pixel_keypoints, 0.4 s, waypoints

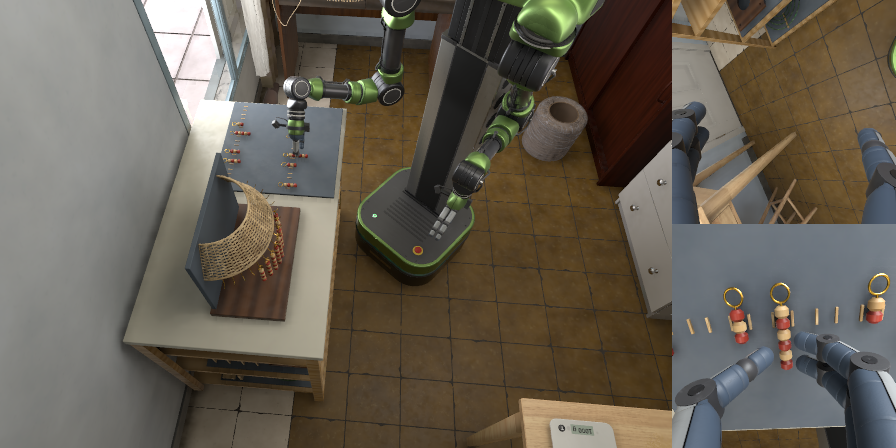R -139 -273 1650, -2 52 85, 8 -85 52, 18, tips 0 -18 145, 12 17 147, -12 17 147. L 359 11 1521, -32 79 52, 51 -32 80, 126, tips 0 75 145, 12 -74 147, -12 -74 146. Base. Camera 1340, 0 -51 -86

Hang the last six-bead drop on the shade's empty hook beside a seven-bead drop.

R461361515462399516463390513t500500500i500499500m500500500 L621459500611493500598514500 B500500500
